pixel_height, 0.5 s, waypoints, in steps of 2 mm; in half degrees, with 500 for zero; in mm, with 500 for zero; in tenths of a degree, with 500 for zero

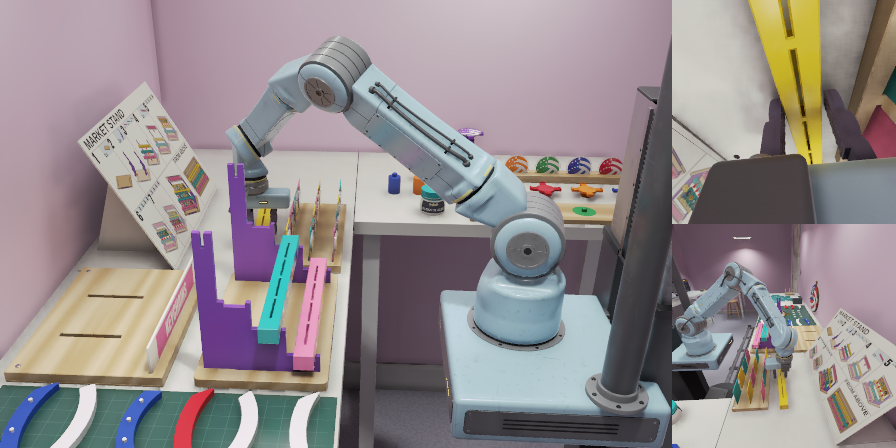R -172 657 1339, 0 100 0, 100 0 0, 36. Base. Camera 1498, 0 44 90, 100 0 0

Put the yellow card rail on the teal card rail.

R253227421500500500464 B500500500
